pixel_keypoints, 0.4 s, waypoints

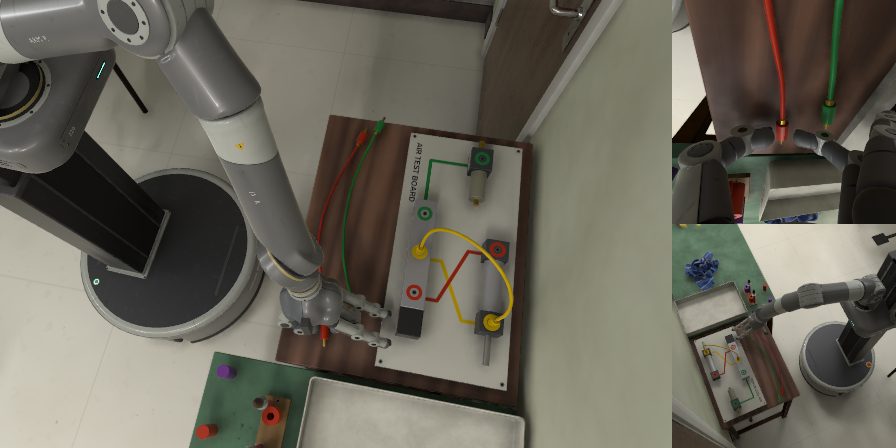R -22 211 979, 18 59 79, 98 -4 -19, 22, tips 0 -24 158, 30 120 161, 0 21 160, -30 121 161. Camera 1008, -3 -34 -94

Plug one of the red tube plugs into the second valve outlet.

R475616506477657506500657505t500500500i500505496m500501500r500504496
